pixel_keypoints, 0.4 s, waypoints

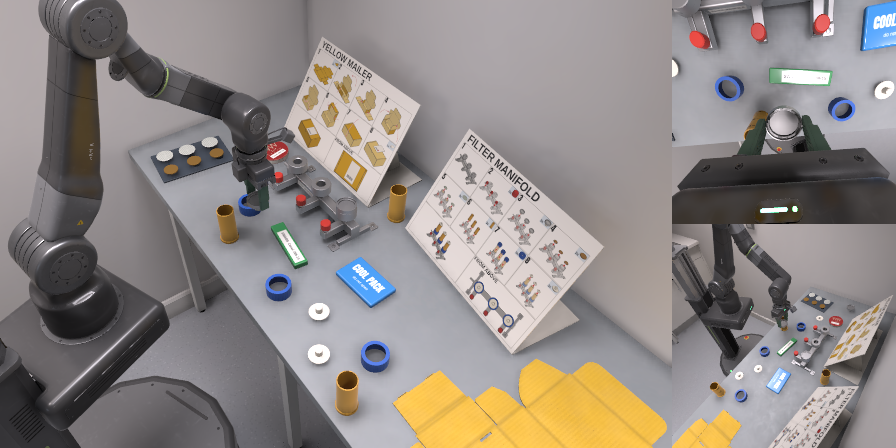R -181 -62 1361, 0 70 71, 57 59 -57, 51. Base. Camera 1087, 0 -70 -71

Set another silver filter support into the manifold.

R416398500415447499428471501 B566525375
